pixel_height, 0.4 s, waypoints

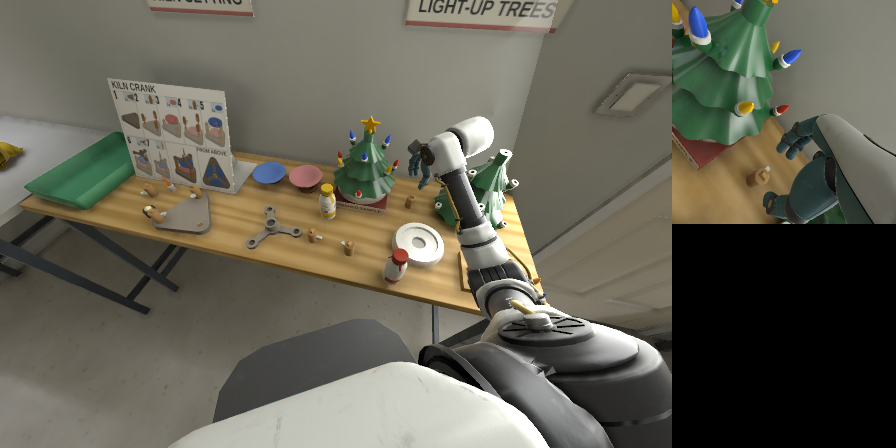R 248 460 529, 0 100 -1, -11 1 99, 48, tips 15 15 124, 24 78 125, 7 78 125, -10 40 66, -21 39 59. Base. Camera 615, 0 79 61, 100 0 0

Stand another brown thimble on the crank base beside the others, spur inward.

R414187088501510500499t500500500i500500500r500500500l500500500 B500500500
